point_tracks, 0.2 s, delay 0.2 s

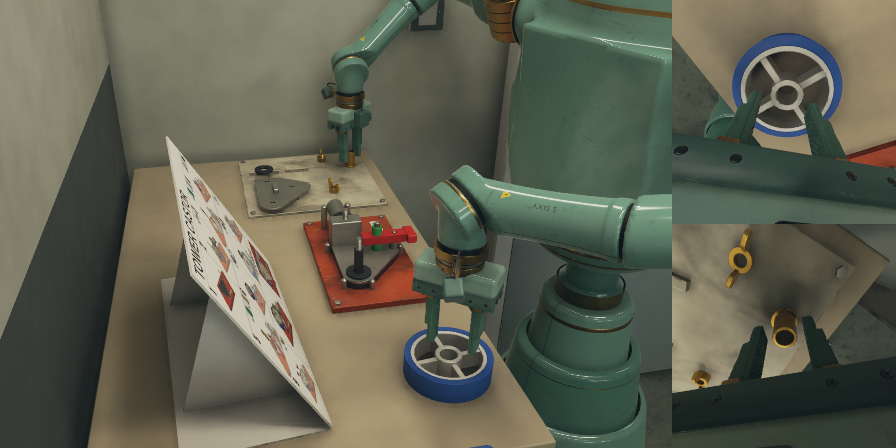R 34 -168 1564, 1 88 47, 62 -37 69, 40. L 162 157 906, 1 88 47, -88 -22 42, 49. Base. Camera 625, 0 -88 -47
0: (348.8, 104.4, 1.508)
1: (341.3, 156.6, 1.544)
2: (356.5, 149.1, 1.585)
10: (458.8, 262.4, 0.850)
11: (428.6, 329.1, 0.921)
12: (475.8, 343.4, 0.892)
base: (0.000, 0.000, 0.000)

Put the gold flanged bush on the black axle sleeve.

0: (349.2, 106.6, 1.511)
1: (341.6, 158.6, 1.547)
2: (356.7, 151.1, 1.588)
10: (458.7, 262.7, 0.850)
11: (428.6, 329.3, 0.921)
12: (475.8, 343.7, 0.892)
